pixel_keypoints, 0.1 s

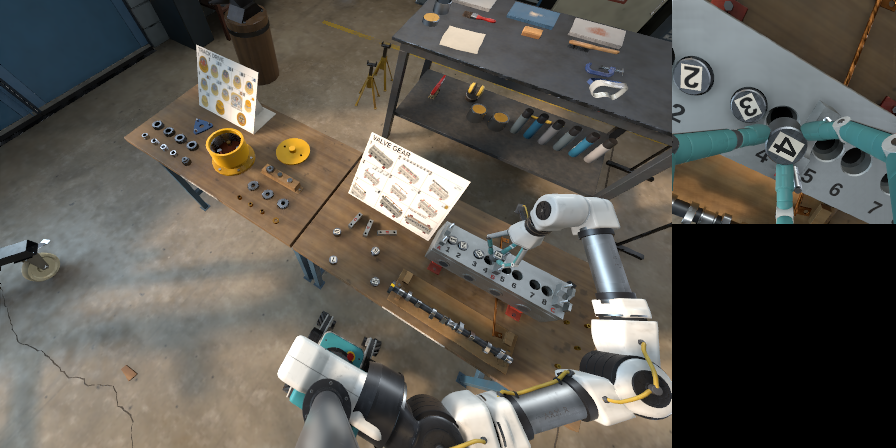R 551 106 860, 6 48 88, 83 46 -30, 28, tips 0 -19 198, 19 11 199, -17 11 199. Base. Camera 1014, -1 -44 -90

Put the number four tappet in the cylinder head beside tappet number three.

R677525512653543509663550514t500525491i464479483m536481483 B500500500
